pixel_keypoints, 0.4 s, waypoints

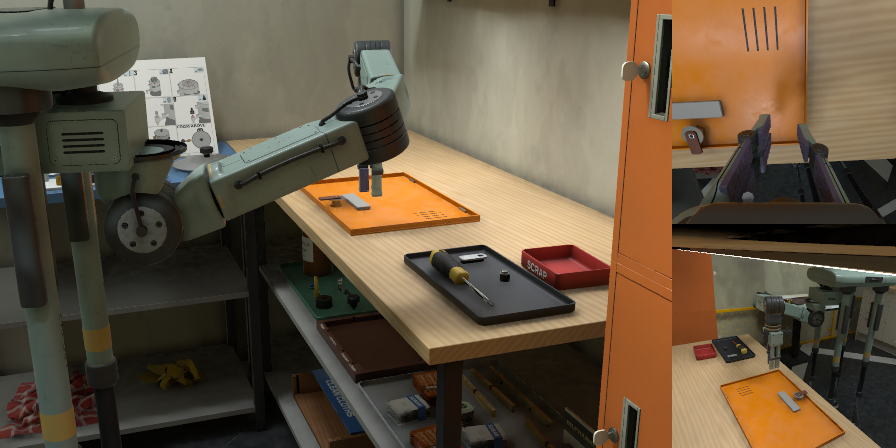R 74 -78 1627, 2 96 28, 24 27 -93, 34. Base. Camera 482, -2 -96 -29

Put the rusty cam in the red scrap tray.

R493341584489420581497428584
